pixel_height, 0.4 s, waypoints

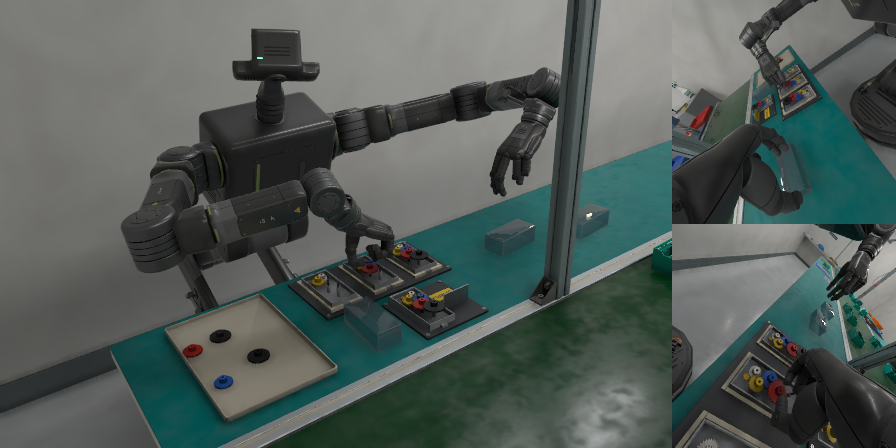R 27 623 1106, 0 100 0, 84 0 54, 7, tips 18 31 106, 18 63 108, 6 44 74, -10 40 65, -22 39 59. L 349 540 1286, 0 100 0, 74 0 67, 59, tips 15 -10 125, 24 -84 125, 6 -84 125, -10 -40 66, -21 -39 60. Base. Camera 661, -3 43 90, 100 7 0

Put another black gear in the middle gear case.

R319292049500500500501t500500500i499499499m500500500r500500501l500500499 L509183121500500500501t500500500i500501500m500500500r500500500l500500500 B500500500
